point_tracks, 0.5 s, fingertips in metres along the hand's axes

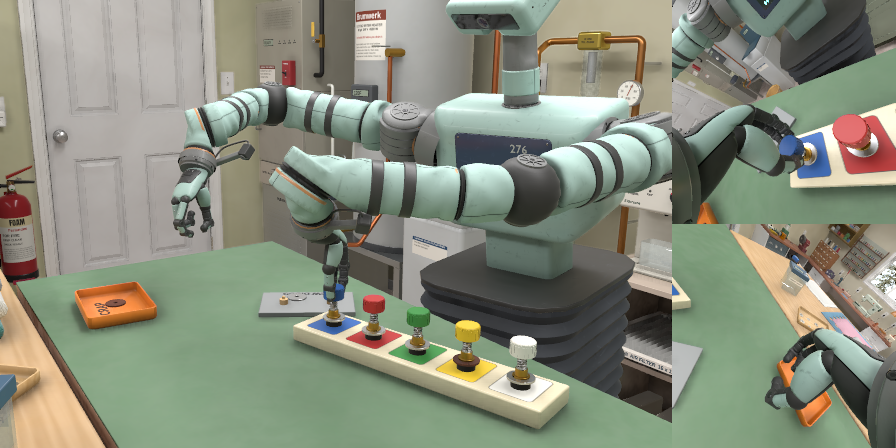R -232 20 1125, 16 98 15, -43 21 -88, 14, tips 14 20 90, 14 58 92, 6 36 62. L -4 95 979, 0 97 24, -23 23 -95, 26, tips 15 -20 104, 21 -58 106, 4 -58 106. Base. Camera 1263, 0 -97 -23
0: (182.6, 164.2, 1.107)
1: (202.8, 232.8, 1.140)
2: (190.2, 237.4, 1.110)
3 thumb: (0.014, 0.020, 0.090)
4 index: (0.014, 0.058, 0.092)
5 middle: (0.006, 0.036, 0.062)
10: (332.2, 207.4, 0.951)
11: (328.3, 293.0, 0.958)
12: (335.7, 283.0, 1.001)
13 thumb: (0.015, -0.020, 0.104)
14 index: (0.021, -0.058, 0.106)
15 middle: (0.004, -0.058, 0.106)
base: (0.000, 0.000, 0.000)

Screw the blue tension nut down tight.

0: (182.8, 164.1, 1.106)
1: (203.1, 232.6, 1.140)
2: (190.4, 237.3, 1.109)
3 thumb: (0.014, 0.019, 0.091)
5 middle: (0.006, 0.037, 0.062)
10: (332.0, 207.6, 0.951)
11: (343.5, 293.1, 0.957)
12: (322.2, 283.4, 1.000)
13 thumb: (0.013, -0.016, 0.104)
14 index: (0.020, -0.063, 0.106)
15 middle: (0.005, -0.062, 0.106)
